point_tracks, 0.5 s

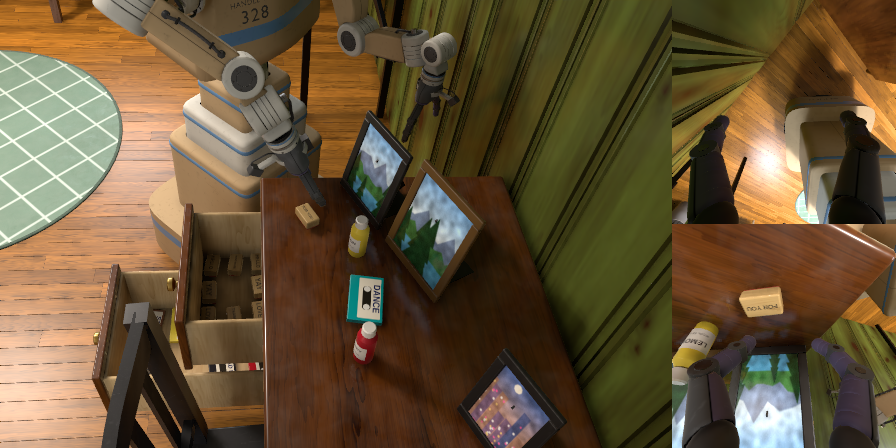R -46 -77 1242, 32 49 81, -36 -73 58, 66, tips 0 -42 146, 0 41 146. L 230 -269 1683, -8 65 76, -64 55 -54, 126, tips 0 75 146, 0 -74 147. Camera 1709, 8 -65 -76
0: (289.5, 149.4, 1.145)
1: (319.7, 199.8, 1.217)
2: (305.0, 170.0, 1.267)
3: (0.000, -0.042, 0.146)
4: (0.000, 0.041, 0.146)
10: (428.8, 87.4, 1.592)
11: (404.5, 136.2, 1.643)
12: (435.0, 111.2, 1.722)
13: (0.000, 0.075, 0.146)
14: (0.000, -0.074, 0.147)

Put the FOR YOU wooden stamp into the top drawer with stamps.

0: (287.6, 169.2, 1.137)
1: (316.4, 217.6, 1.215)
2: (296.5, 188.6, 1.261)
4: (0.000, 0.041, 0.147)
10: (428.8, 87.4, 1.593)
11: (404.5, 136.3, 1.644)
12: (435.0, 111.3, 1.723)
